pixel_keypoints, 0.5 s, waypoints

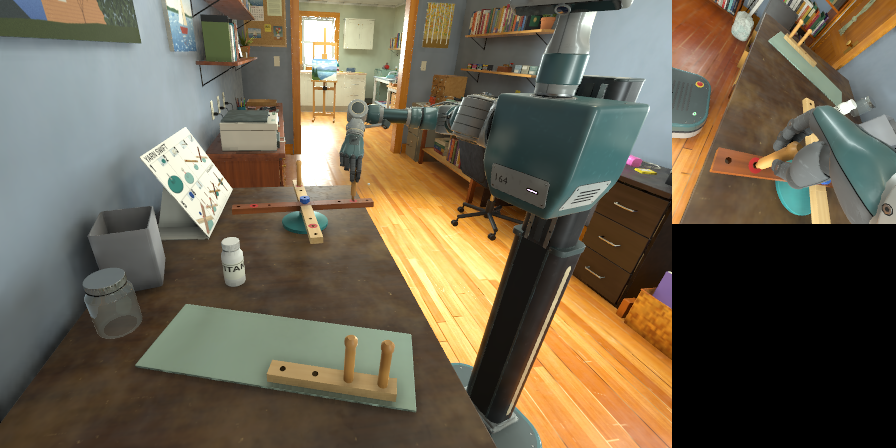R 65 -159 1131, -6 90 43, -11 43 -90, 10, tips 15 35 124, 24 59 124, 6 61 125, -10 43 56, -22 42 51. Base. Camera 1318, 3 -89 -46

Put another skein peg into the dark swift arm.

R522376500518428496519430504t500512496i499497500m499491496r500500500l500500500 B500500500
